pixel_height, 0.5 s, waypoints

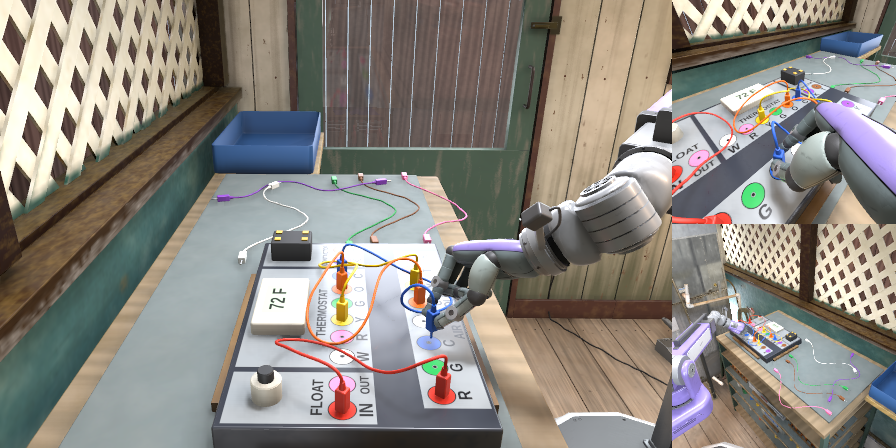R 126 371 573, -55 79 -28, -45 0 90, 0, tips 14 38 122, 16 62 122, 7 33 76, -8 29 68, -17 31 61. Base. Camera 467, 0 40 92, 100 0 0

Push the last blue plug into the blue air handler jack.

R434319087498500497501t501506498i501496499m500500500r500500498l501501501 B500500500
